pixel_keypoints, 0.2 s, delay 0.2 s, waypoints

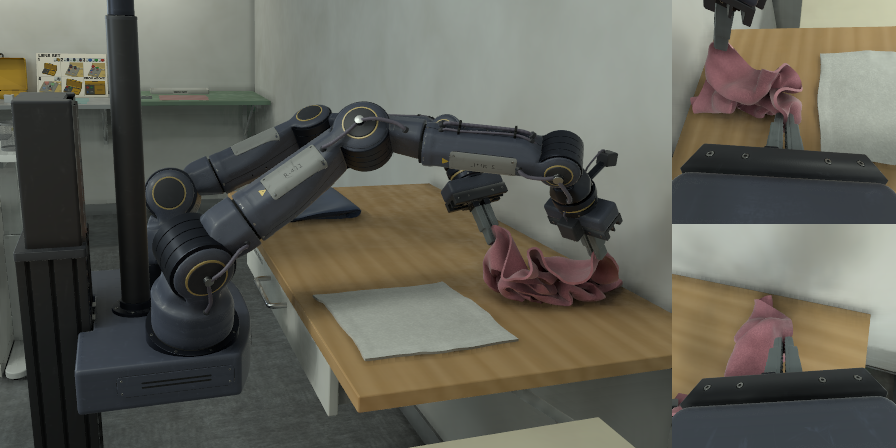R 452 45 1199, 48 65 59, 59 26 -76, 3. L 293 24 1288, 31 89 -32, -93 23 -28, 3. Base. Camera 1354, 3 -96 -28

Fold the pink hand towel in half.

R726406484747475480756478483 L622373510648456524655451521 B500499500
